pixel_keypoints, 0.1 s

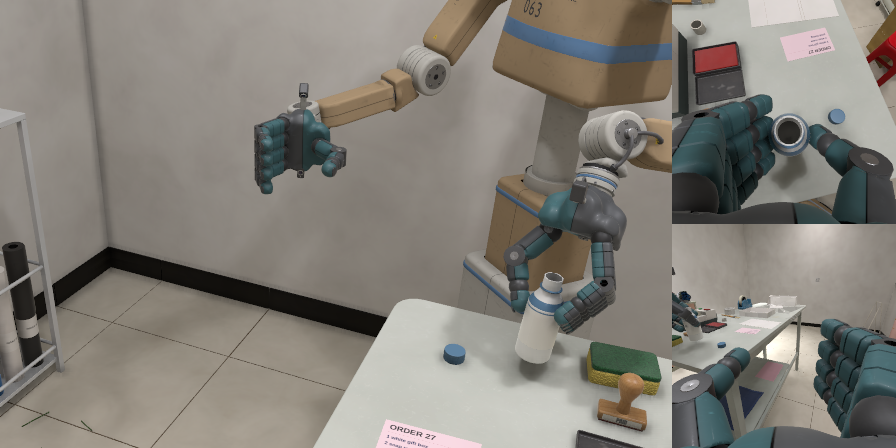R -71 -108 1272, -1 45 -89, -100 -5 -1, 89, tips 0 -59 180, 43 56 184, 14 56 184, -14 56 184, -43 56 184. L 307 118 976, -37 92 -11, -84 -29 45, 41, tips 0 42 179, 43 -24 183, 14 -24 183, -14 -24 183, -43 -24 183. Camera 638, 5 -89 -45

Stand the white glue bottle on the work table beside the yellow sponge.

R465379500491414500430410500t500499500i500500500m500501500r500500500l500500500 L738524509696632503728648511t500475494i500511496m500511496r500511496l500511496
